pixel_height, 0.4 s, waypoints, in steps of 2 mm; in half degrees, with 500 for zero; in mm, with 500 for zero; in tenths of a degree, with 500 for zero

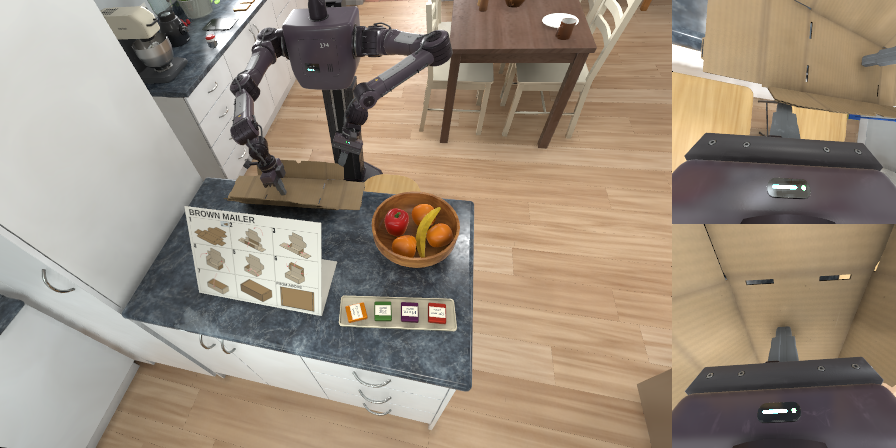R -333 969 932, 18 98 -12, 18 8 98, 0. L -106 948 1018, -40 82 -41, -92 -35 18, 0. Base. Camera 1885, -10 79 61, 99 13 0

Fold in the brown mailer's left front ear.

R283193451501500499500 L331172479502501496500 B500500500
